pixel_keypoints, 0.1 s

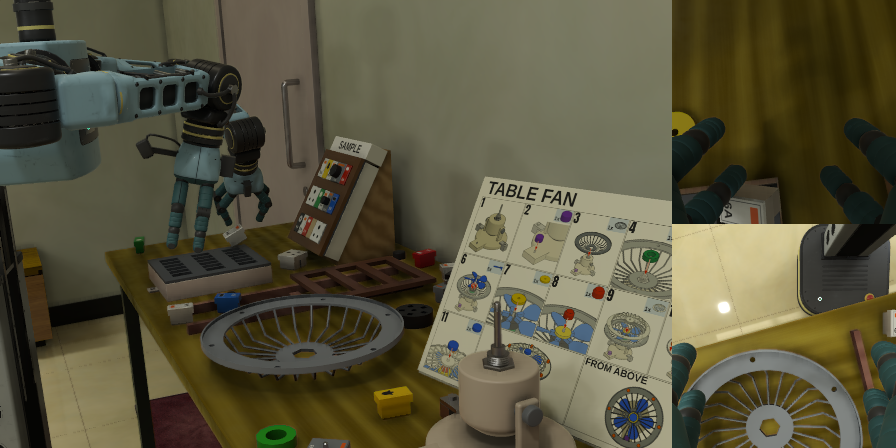R -223 11 1184, -19 96 19, -15 -22 96, 112, tips 19 -66 131, 19 66 131, -19 66 131, -19 -66 131. L -210 -25 1774, -10 72 69, 95 -12 27, 78, tips 19 47 131, 19 -47 131, -19 -35 131, -19 34 131. Base. Camera 481, -6 -97 -23

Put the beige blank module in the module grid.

R364392500350525500352495500 L422416535448466535403472543t500500500i500500500m500488500r500512500
